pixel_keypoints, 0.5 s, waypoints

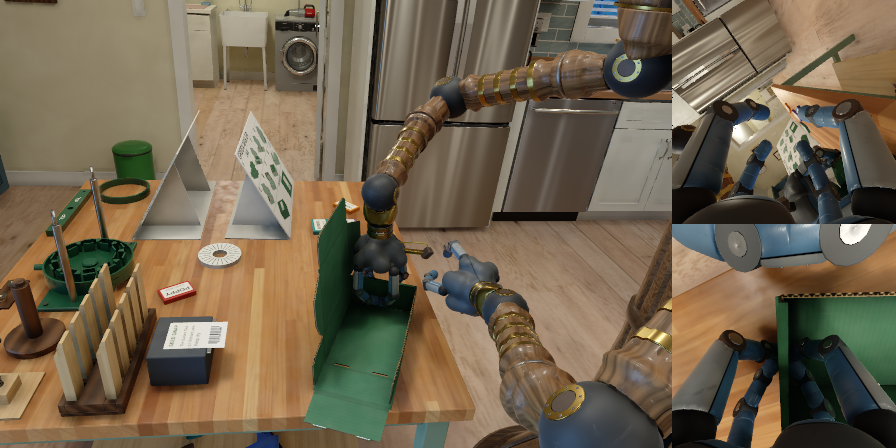R 106 182 1204, 3 89 45, -88 24 -41, 11, tips 0 -17 170, 14 3 170, 4 13 168, -11 -6 167. L 275 112 1173, -12 -17 98, 21 96 19, 62, tips 0 41 179, 41 0 179, 0 -41 179, -41 0 179. Base. Camera 748, 5 -88 -48

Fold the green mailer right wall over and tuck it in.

R534537526538597523531600527t500506497i485497490m496488492r510506493 L648599440626612442611564447t500500501i500500500m500500500r500500500 B500500500
